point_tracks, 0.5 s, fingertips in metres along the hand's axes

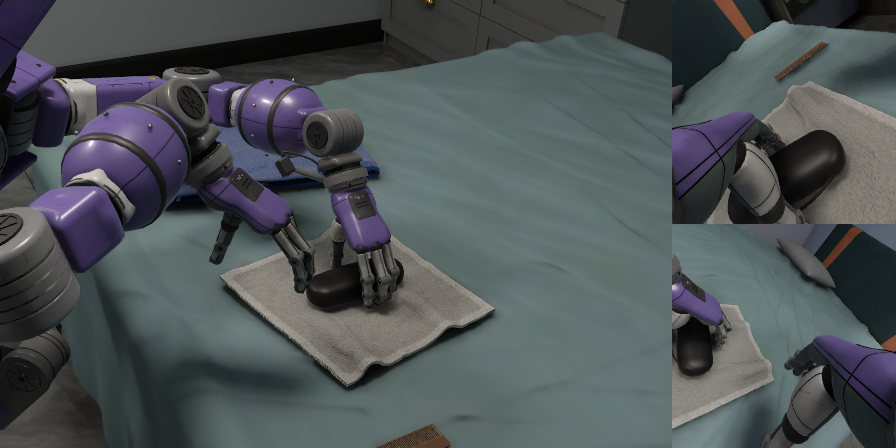R -94 51 1054, -5 84 54, 96 18 -19, 96, tips 15 -12 123, 21 106 124, 4 106 125, -13 107 122. L 26 84 1254, -5 84 54, -51 -48 71, 85, tips 15 3 124, 21 -97 125, 4 -97 125, -12 -97 122. Camera 767, 5 -84 -54
0: (259.7, 180.4, 0.990)
1: (216.6, 255.0, 1.065)
2: (304.1, 272.2, 1.043)
3 thumb: (0.015, -0.012, 0.123)
4 index: (0.021, 0.106, 0.124)
5 middle: (0.004, 0.106, 0.125)
6 ring: (-0.013, 0.107, 0.122)
10: (357.9, 211.0, 1.189)
11: (334.9, 261.2, 1.291)
12: (371.7, 298.5, 1.216)
13 thumb: (0.015, 0.003, 0.124)
14 index: (0.021, -0.097, 0.125)
15 middle: (0.004, -0.097, 0.125)
16 ring: (-0.012, -0.097, 0.122)

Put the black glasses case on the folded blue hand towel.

10: (357.7, 211.3, 1.190)
11: (338.9, 265.6, 1.282)
12: (366.8, 294.0, 1.226)
13 thumb: (0.015, -0.011, 0.124)
14 index: (0.021, -0.082, 0.125)
15 middle: (0.004, -0.083, 0.125)
16 ring: (-0.012, -0.084, 0.122)
